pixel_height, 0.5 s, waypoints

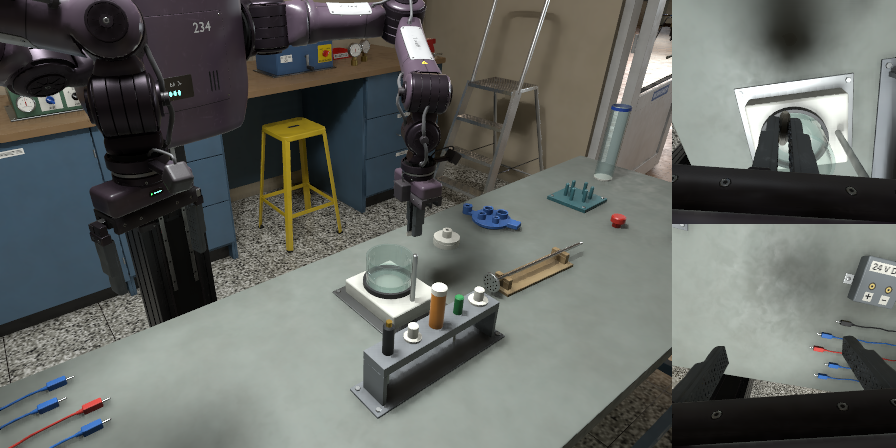R -235 343 528, -1 100 0, -61 -1 -79, 110. L 156 503 888, 1 100 0, 39 0 -92, 9. Base. Camera 650, -1 48 88, 100 2 0

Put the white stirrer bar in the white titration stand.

R159261307500500500500 L390241144500476500491 B500500500
